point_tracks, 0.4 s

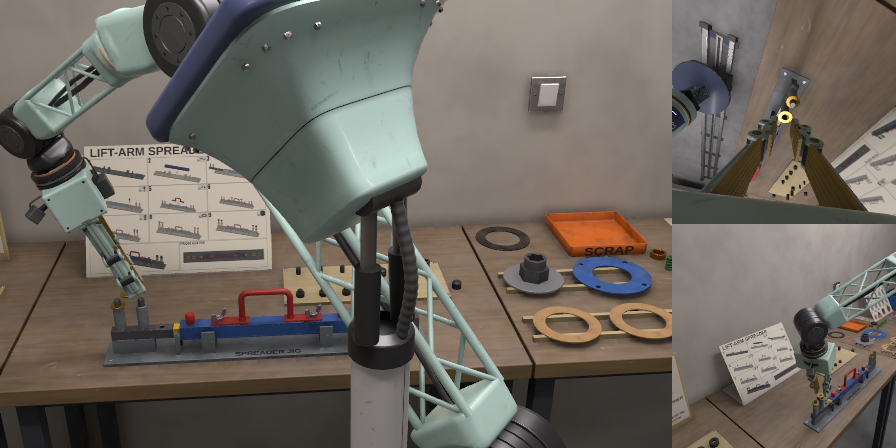R -379 104 1466, 36 78 51, -34 -40 85, 26. Base. Camera 869, 0 -91 -42
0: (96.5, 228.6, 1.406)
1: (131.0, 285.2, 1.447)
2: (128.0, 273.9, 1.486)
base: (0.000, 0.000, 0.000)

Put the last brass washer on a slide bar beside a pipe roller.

0: (103.7, 230.2, 1.411)
1: (137.0, 283.3, 1.463)
2: (135.5, 278.2, 1.481)
